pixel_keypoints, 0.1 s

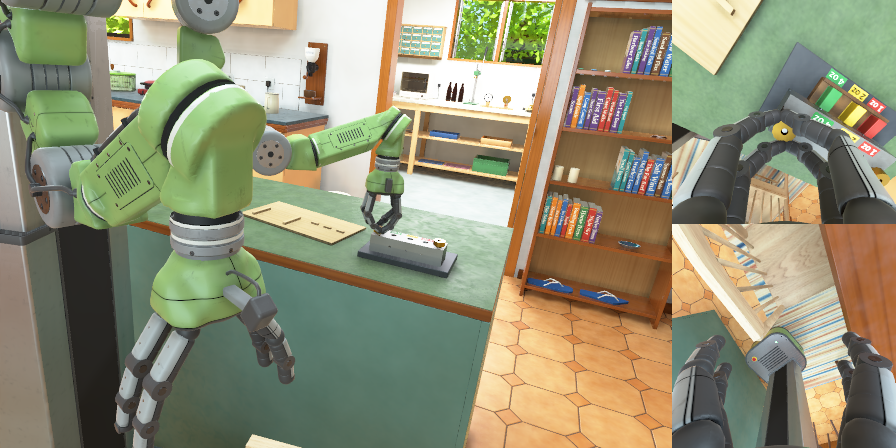R -117 160 448, -6 94 32, -72 18 -67, 126, tips 18 -74 147, 18 74 147, -18 74 147, -18 -74 147. L 110 7 1196, -9 94 33, 99 5 13, 0, tips 20 3 144, 18 -10 146, -18 -2 143, -18 6 145. Base. Camera 474, 8 -94 -33

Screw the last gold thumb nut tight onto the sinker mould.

R373579500 L548433500546502501538501501t495501499i500507497m500509495r500486493 B500500500
